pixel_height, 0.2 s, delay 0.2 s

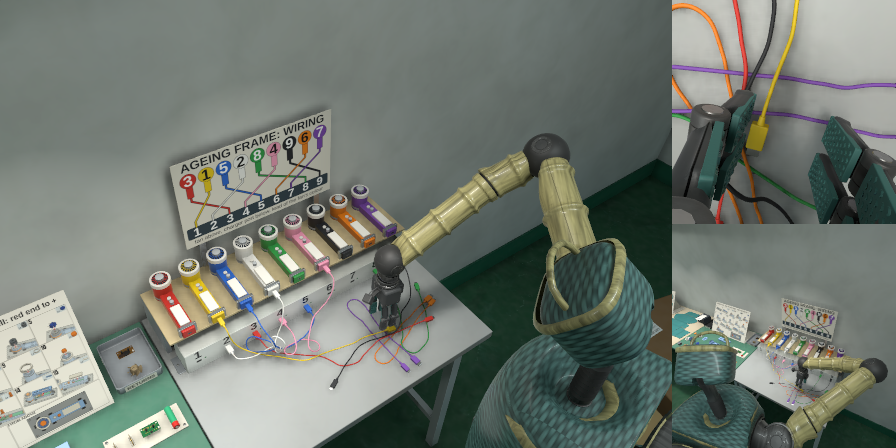R 167 1402 1110, -1 100 0, -42 0 91, 52. Camera 1464, 1 68 73, 100 -2 0

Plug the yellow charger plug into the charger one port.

R386323033497500506477
